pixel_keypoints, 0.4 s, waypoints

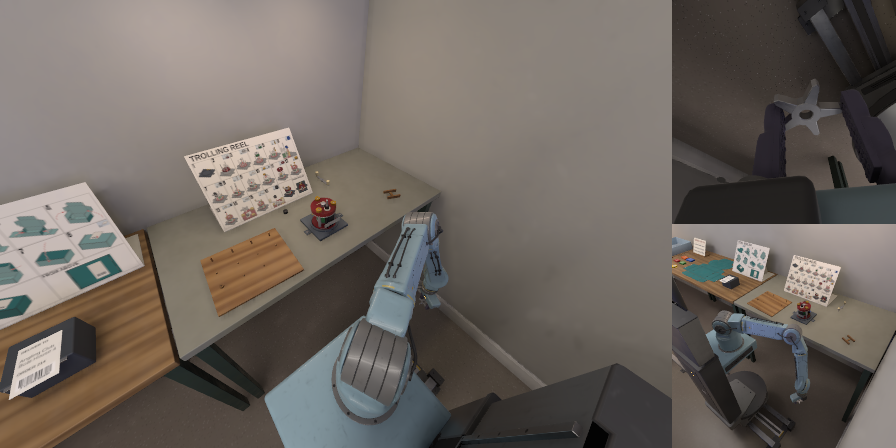R 405 347 1047, 0 71 70, 21 68 -70, 39. Base. Camera 1445, 0 -72 -70

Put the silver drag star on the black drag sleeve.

R603558386591576392598590399
